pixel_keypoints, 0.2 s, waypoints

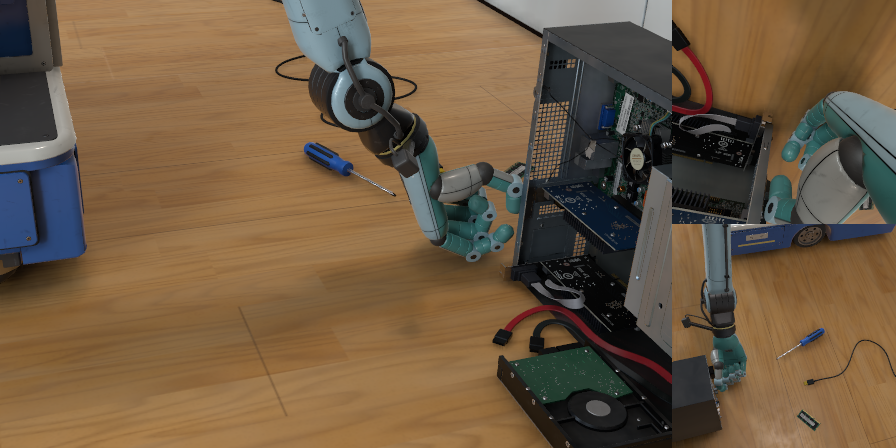R 214 -6 1106, 97 14 18, -22 78 59, 8, tips 21 37 128, 21 74 130, 7 51 88, -12 48 78, -25 46 71. Camera 573, 3 -88 -47

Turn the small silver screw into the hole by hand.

R587469499688473497679506500t500500500i500500500m500500500l500500500
